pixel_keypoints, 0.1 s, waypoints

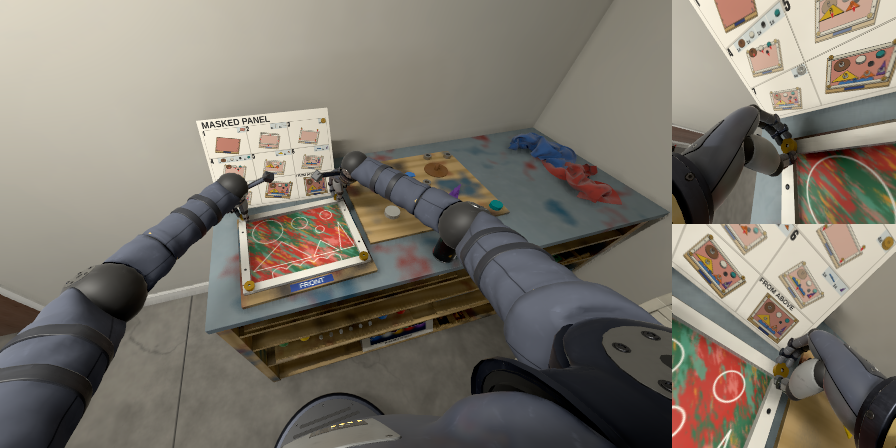R 3 -98 854, 0 66 75, -31 -71 63, 17, tips 13 32 124, 24 63 124, 5 65 125, -10 41 59, -21 40 54. L -303 -27 793, 0 66 75, 62 60 -52, 17, tips 18 -31 124, 23 -65 125, 6 -62 125, -10 -41 58, -21 -40 53. Base. Head -17 49. Camera 1499, 0 -66 -75

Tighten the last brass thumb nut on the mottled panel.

R500414501500459507500453496t503520493i499491498m500489496r500501498l500501499 L395444501407489504407482497t500482494i499509497m500506497r500499498l500500499 B500500500 E499500
